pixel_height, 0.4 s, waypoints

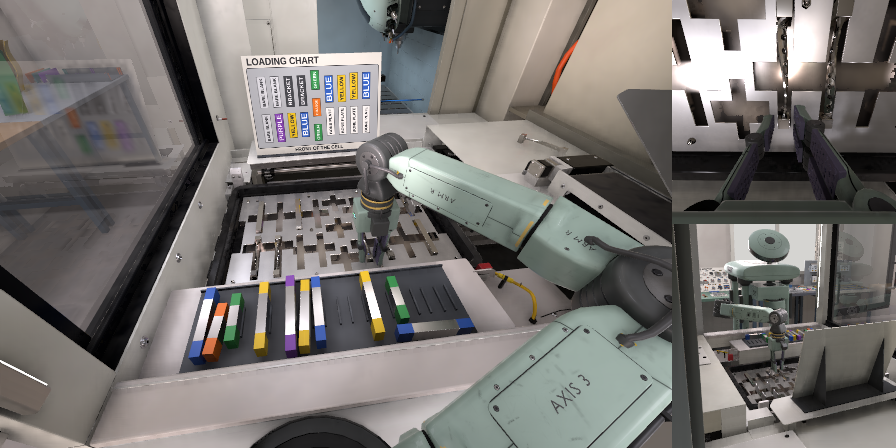R 79 464 425, 0 100 0, 99 0 14, 24. Base. Head -8 41. Camera 542, 0 66 75, 100 0 0

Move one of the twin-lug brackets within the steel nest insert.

R375233116500500500500 B500500500
